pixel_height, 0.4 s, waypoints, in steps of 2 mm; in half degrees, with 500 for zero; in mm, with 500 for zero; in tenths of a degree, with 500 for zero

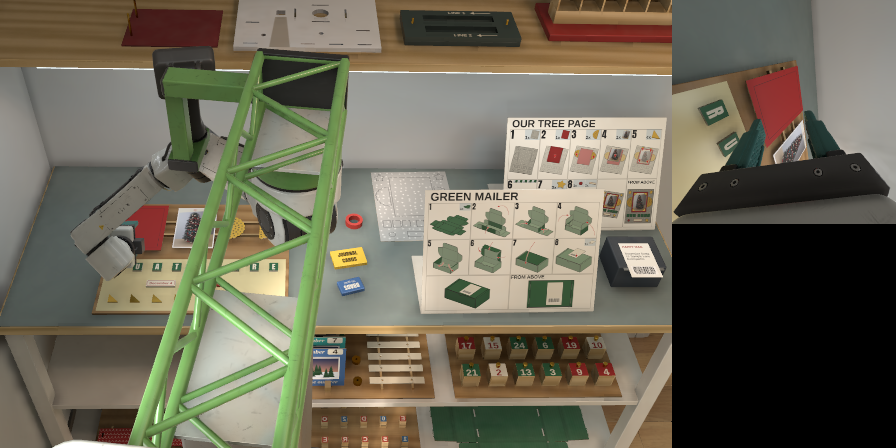R -457 1351 1341, -3 53 85, -2 -85 53, 56. Base. Camera 2225, 2 69 72, 100 -3 0

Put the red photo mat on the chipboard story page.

R132244427532500501500
